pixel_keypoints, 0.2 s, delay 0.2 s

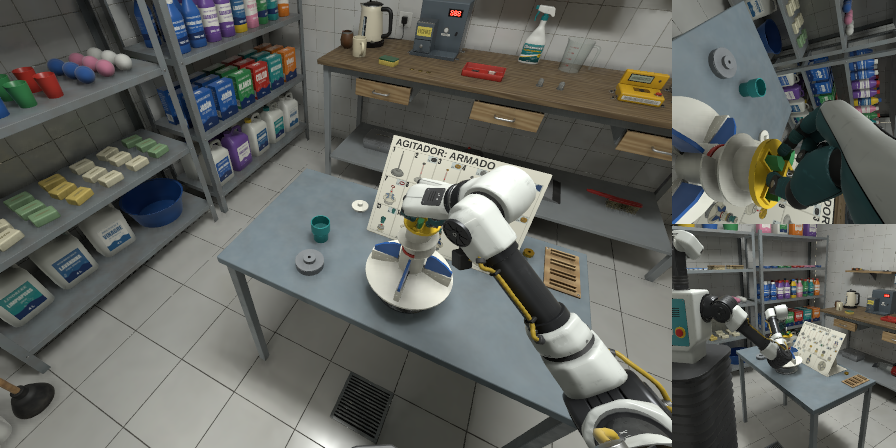R 178 -8 675, 21 27 94, -90 -32 30, 10, tips 15 29 124, 15 65 125, 6 44 73, -10 40 63, -21 39 59. Base. Head -18 42. Camera 733, 1 -72 -70

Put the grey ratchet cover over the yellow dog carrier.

R585462446591496453574488457t500500500i500500500m500500501r500500503l500500500 B500500500
